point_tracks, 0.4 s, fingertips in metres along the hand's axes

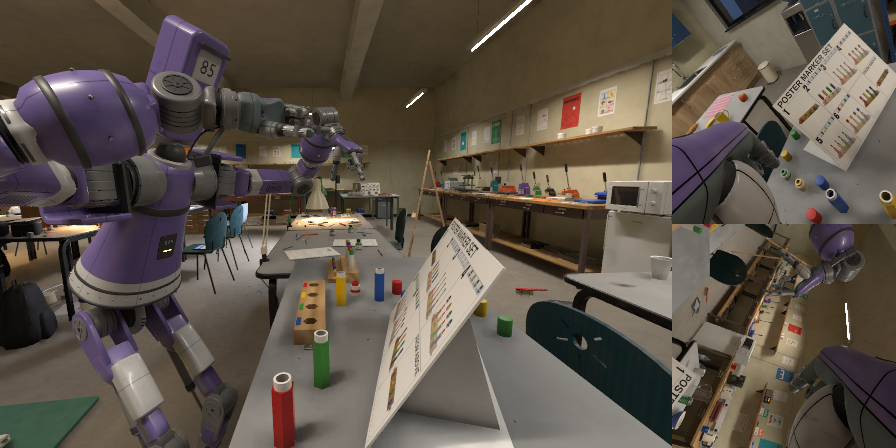R -34 -165 533, 97 20 -14, 20 -33 92, 72, tips 15 -12 123, 15 105 124, 6 44 74, -10 40 66. L 35 -146 933, 1 99 15, -75 -9 65, 72, tips 15 12 123, 15 -105 124, 6 -43 75, -10 -40 67. Base. Camera 1181, -1 -99 -15
0: (253.2, 120.1, 0.550)
1: (308.6, 131.4, 0.491)
2: (322.0, 129.3, 0.575)
3 thumb: (0.015, -0.012, 0.123)
4 index: (0.015, 0.105, 0.124)
5 middle: (0.006, 0.044, 0.074)
6 ring: (-0.010, 0.040, 0.066)
10: (345.9, 136.8, 0.916)
11: (335.2, 176.6, 0.963)
12: (357.9, 176.2, 0.904)
13 thumb: (0.015, 0.012, 0.123)
14 index: (0.015, -0.105, 0.124)
15 middle: (0.006, -0.043, 0.075)
16 ring: (-0.010, -0.040, 0.067)
base: (0.000, 0.000, 0.000)

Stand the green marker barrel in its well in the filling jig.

0: (249.2, 109.8, 0.527)
1: (276.2, 166.7, 0.486)
2: (309.7, 152.9, 0.553)
4 index: (0.016, 0.106, 0.124)
5 middle: (0.006, 0.044, 0.075)
10: (345.9, 137.0, 0.916)
11: (335.2, 176.8, 0.964)
12: (357.9, 176.4, 0.904)
14 index: (0.016, -0.106, 0.124)
15 middle: (0.006, -0.044, 0.075)
